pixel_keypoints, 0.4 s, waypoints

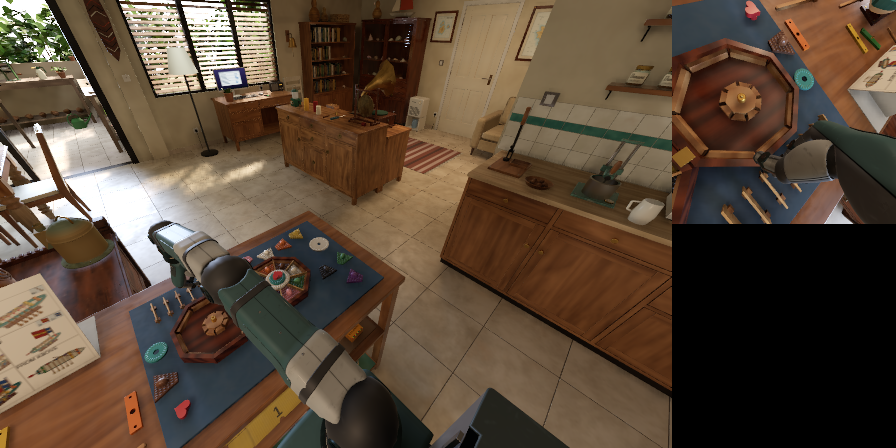R -471 196 873, 34 32 88, -53 84 -11, 0, tips 51 45 118, 20 46 120, 5 40 64. Base. Camera 1650, 0 -79 -61

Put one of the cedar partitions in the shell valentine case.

R322568512357589477352592485t500500500i500500499m500500500 B500500500
